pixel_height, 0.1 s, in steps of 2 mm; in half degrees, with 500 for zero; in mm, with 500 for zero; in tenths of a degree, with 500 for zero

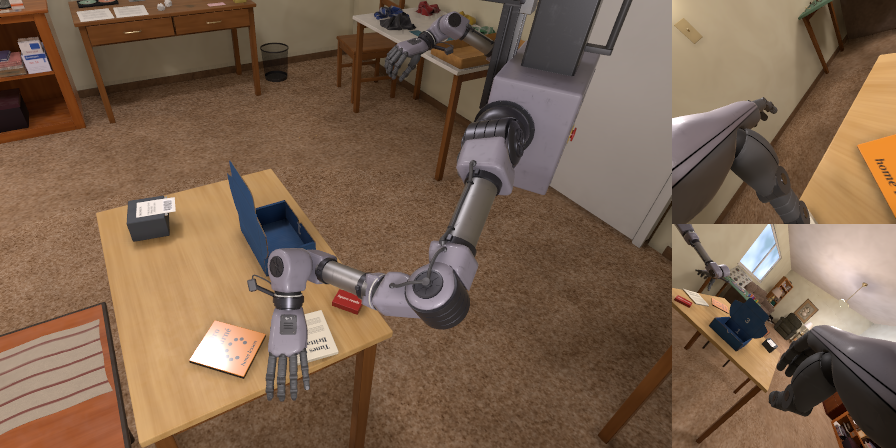R 223 595 1518, -43 89 -16, -72 -44 -54, 30, tips 15 24 125, 22 69 126, 5 69 125, -13 70 121, -33 70 109. L -101 865 562, 0 100 -4, 1 4 100, 96, tips 15 38 107, 29 -132 105, 5 -134 105, -19 -133 102, -45 -125 82. Base. Camera 1702, 1 64 77, 100 -2 0

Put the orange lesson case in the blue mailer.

R397075554500500500499t500501500i500499500m500500500r500499500l500499500 L280363419500500500500t500500500i500499500m500500500r500500500l500500501 B492534444
